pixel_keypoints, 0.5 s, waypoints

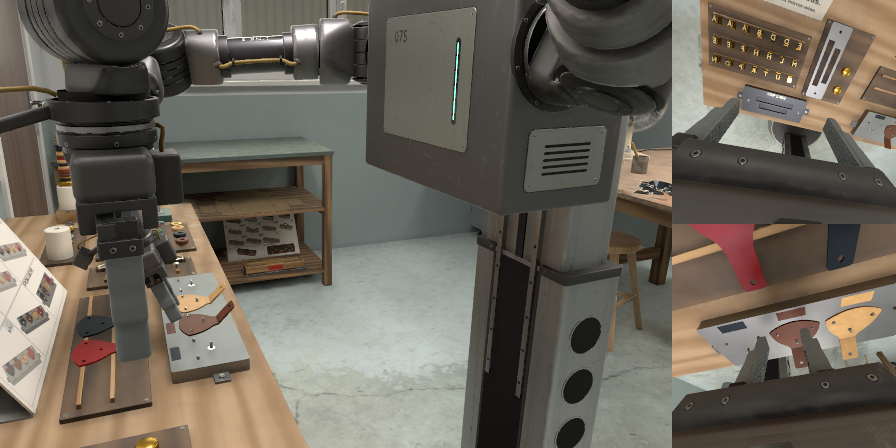R -268 136 898, 33 86 39, -35 -28 89, 42. L -156 60 411, -1 96 29, -39 -27 88, 110. Base. Camera 450, 1 -96 -29

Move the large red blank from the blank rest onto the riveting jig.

R278546468287666454287641457 L274379500 B500500500
